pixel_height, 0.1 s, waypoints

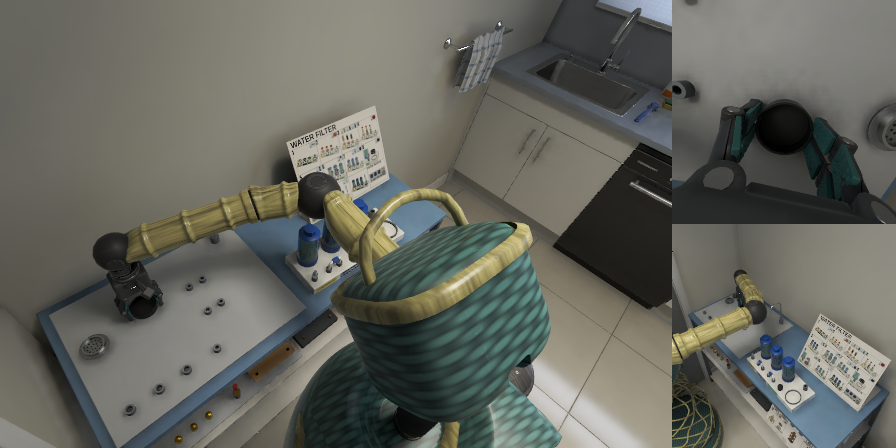R -420 955 528, 0 100 0, -77 0 -64, 66. Camera 986, 8 73 67, 99 -11 0

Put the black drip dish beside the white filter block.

R143292077499500500487
